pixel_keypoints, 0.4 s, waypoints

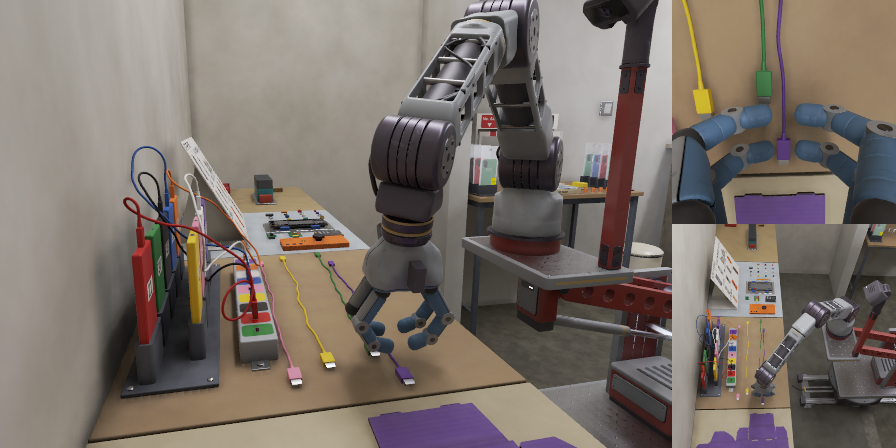R 77 153 616, -3 93 38, 97 -5 22, 17, tips 18 -17 131, 18 17 131, -18 17 131, -18 -17 131. Base. Camera 310, 0 -98 -21

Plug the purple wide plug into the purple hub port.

R566586507542706512572701511t500500499i500500499m500500500r500500500
